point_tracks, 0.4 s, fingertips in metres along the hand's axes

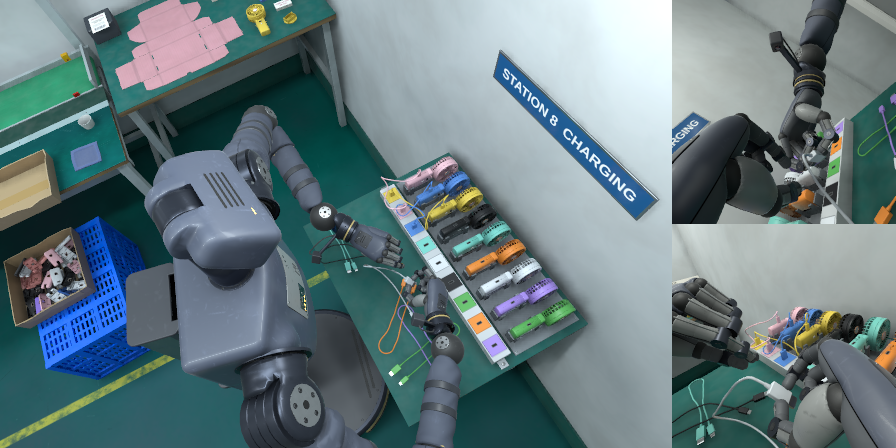R 193 151 1132, -52 -18 84, 52 -84 15, 4, tips 18 32 107, 18 59 108, 6 45 63, -10 43 56, -22 42 51. L 157 100 1113, 75 39 53, -45 -28 85, 8, tips 15 -30 125, 16 -62 126, 6 -44 75, -10 -40 66, -22 -39 59. Base. Camera 1224, -14 -45 -88
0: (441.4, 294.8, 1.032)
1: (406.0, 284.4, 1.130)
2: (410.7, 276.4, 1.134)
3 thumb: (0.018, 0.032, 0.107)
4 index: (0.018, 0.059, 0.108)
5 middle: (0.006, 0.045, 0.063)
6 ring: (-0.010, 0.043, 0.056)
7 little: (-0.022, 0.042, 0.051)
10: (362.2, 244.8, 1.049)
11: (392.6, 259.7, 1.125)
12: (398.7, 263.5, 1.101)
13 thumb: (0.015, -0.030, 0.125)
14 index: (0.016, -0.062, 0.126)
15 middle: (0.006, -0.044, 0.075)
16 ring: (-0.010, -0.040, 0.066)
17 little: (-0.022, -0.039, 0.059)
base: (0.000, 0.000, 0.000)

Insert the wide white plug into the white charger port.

0: (442.1, 321.0, 1.054)
1: (408.6, 297.0, 1.145)
2: (413.6, 291.2, 1.145)
3 thumb: (0.019, 0.048, 0.099)
4 index: (0.022, 0.044, 0.097)
7 little: (-0.021, 0.041, 0.052)
10: (372.2, 266.3, 1.042)
11: (401.9, 278.5, 1.119)
12: (407.9, 283.8, 1.096)
14 index: (0.016, -0.063, 0.126)
15 middle: (0.006, -0.043, 0.075)
